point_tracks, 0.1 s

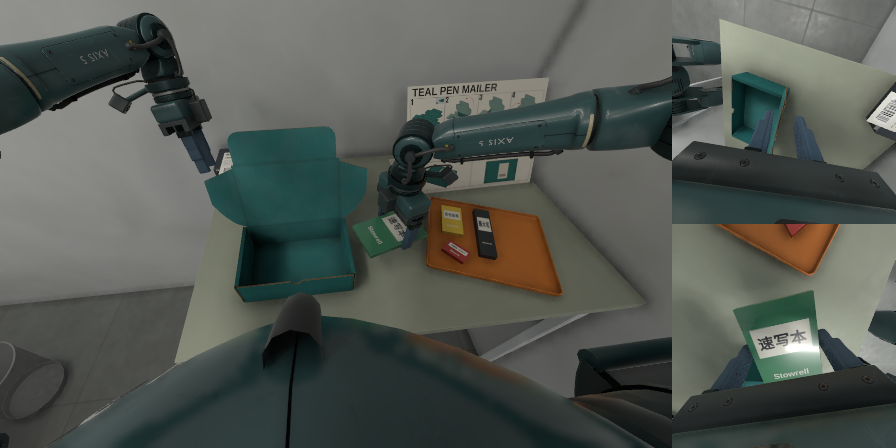R 130 7 565, 1 65 76, 39 70 -60, 90. L -268 -124 522, 17 82 55, -14 -53 83, 30. Base. Head -7 50. Camera 548, 0 -65 -76
0: (403.5, 185.0, 0.473)
1: (380.9, 209.9, 0.598)
2: (407.0, 244.7, 0.531)
10: (174.6, 99.2, 0.456)
11: (208.2, 158.7, 0.542)
12: (201.3, 166.7, 0.501)
base: (0.000, 0.000, 0.000)
head: (-0.120, 0.869)

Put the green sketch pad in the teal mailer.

0: (371.0, 188.8, 0.469)
1: (357.0, 213.0, 0.593)
2: (375.2, 248.8, 0.526)
10: (174.5, 99.4, 0.456)
11: (208.2, 158.8, 0.543)
12: (201.3, 166.8, 0.501)
